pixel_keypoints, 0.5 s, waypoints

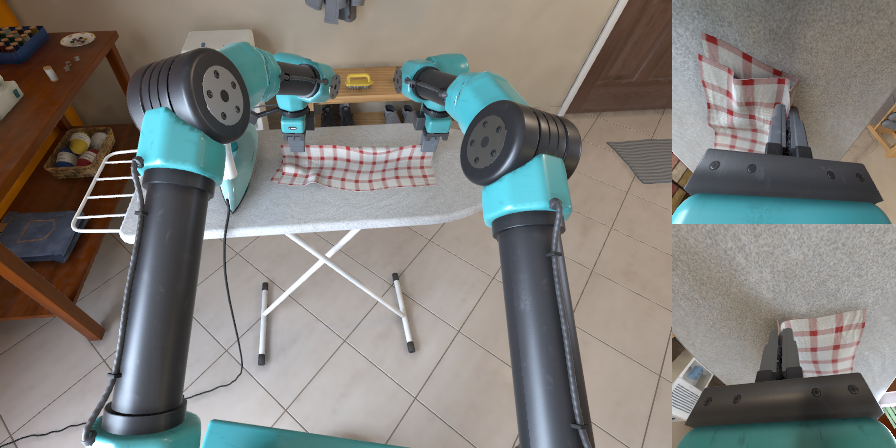R 239 -203 919, 0 65 76, 3 76 -65, 3. L -99 -202 917, 0 65 76, 3 -76 65, 2. Camera 1497, 0 -64 -77

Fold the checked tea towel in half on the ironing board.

R598322530588380525588385531 L458322531462380525461386531
